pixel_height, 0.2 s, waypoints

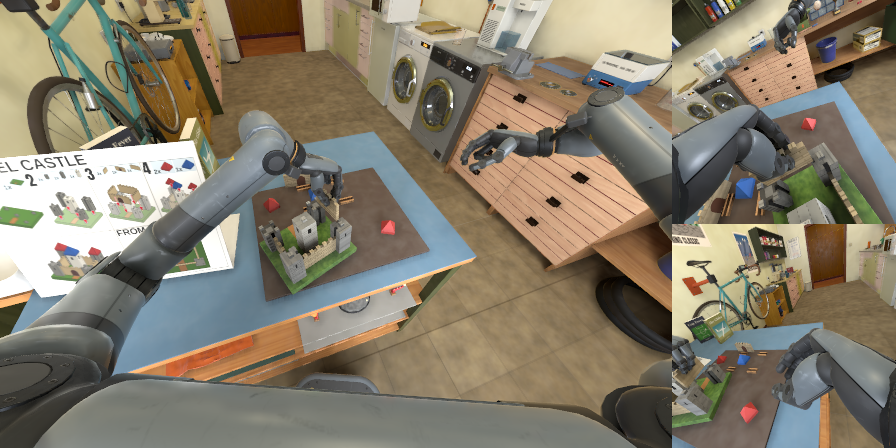R 351 357 490, -75 61 -23, -30 -1 95, 16, tips 17 30 123, 25 63 124, 6 63 125, -13 40 67. L -14 403 401, 14 98 -14, -80 3 -61, 3, tips 17 -36 123, 24 -55 125, 6 -55 124, -13 -42 57. Base. Head 3 52. Camera 591, 0 78 62, 100 0 0

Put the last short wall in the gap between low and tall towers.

R470161234500500500501t500500500i500501500m500500500r500501500 L329199184501500500497t502486495i499508497m500506497r500501500 B500500500
